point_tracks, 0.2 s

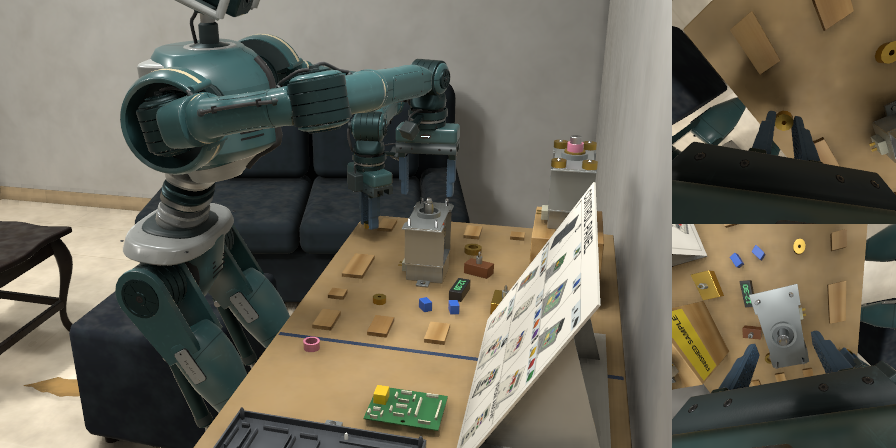R 171 -67 1440, 4 93 37, -96 -7 27, 74. L 72 -7 1653, 2 93 37, 48 32 -82, 24. Base. Camera 649, -3 -93 -37
0: (426.9, 124.8, 1.395)
1: (451.5, 188.7, 1.427)
2: (401.7, 185.8, 1.452)
10: (368.3, 166.5, 1.609)
11: (373.8, 223.0, 1.635)
12: (363.3, 216.7, 1.671)
base: (0.000, 0.000, 0.000)

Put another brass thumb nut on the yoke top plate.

0: (414.5, 126.6, 1.366)
1: (436.5, 190.9, 1.403)
2: (392.3, 189.6, 1.418)
10: (371.0, 152.8, 1.590)
11: (373.6, 208.4, 1.627)
12: (368.3, 205.5, 1.643)
